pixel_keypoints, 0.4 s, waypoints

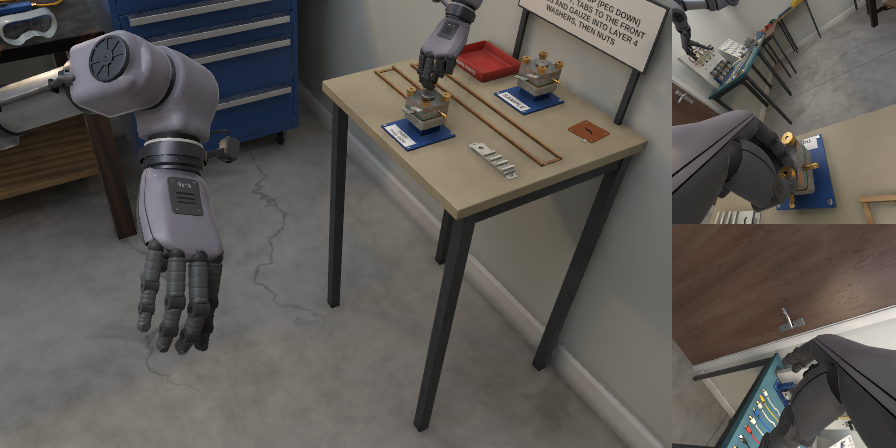R -172 84 661, -38 87 31, 56 48 -67, 96, tips 15 -12 123, 26 105 124, 5 106 125, -16 106 122, -40 102 103. L 211 -316 1411, -2 75 66, 62 -51 60, 10, tips 15 -34 124, 21 -59 125, 5 -60 125, -12 -42 56, -28 -40 51. Base. Camera 797, 3 -75 -66

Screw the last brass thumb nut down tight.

R371468499314575499357670499t500500500 L601210498599286493590286505t503473488i499514495m500514493r500500501l500500500 B500500500
